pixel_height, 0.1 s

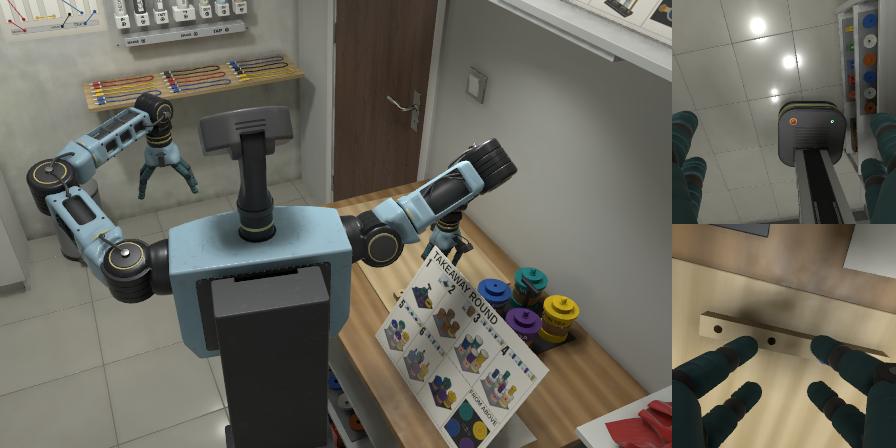R 311 1100 1257, 0 100 -1, -81 0 -59, 35, tips 19 -25 131, 19 26 131, -19 25 131, -19 -25 131. L -417 877 1287, 0 100 0, 97 0 23, 112, tips 19 66 131, 19 -66 131, -19 -66 131, -19 66 131. Base. Camera 1207, 1 61 79, 100 -2 0

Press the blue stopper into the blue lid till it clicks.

R422268085501492500501i500500500m500500500r500500500 L167187329500500500500 B500500500
